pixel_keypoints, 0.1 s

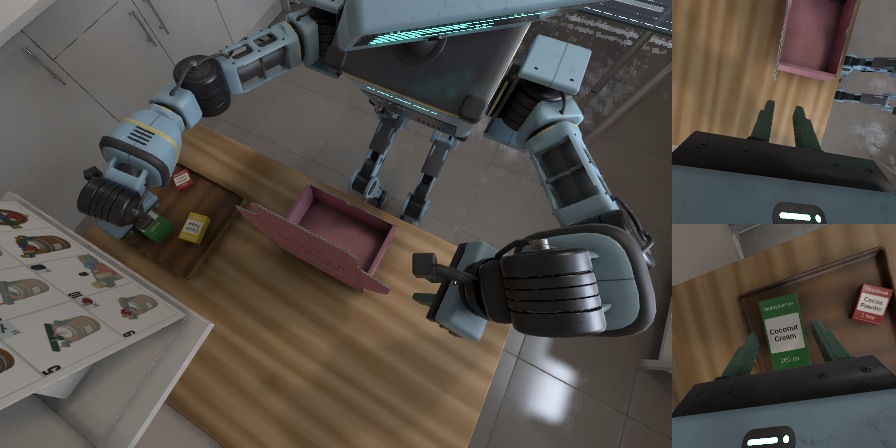R -461 -16 740, -33 10 94, 55 -78 28, 74. L 139 98 480, -25 18 95, 50 -82 29, 27. Base. Camera 717, -6 -36 -93

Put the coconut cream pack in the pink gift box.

R295481528295514524323469524 L643595499595576498584612501
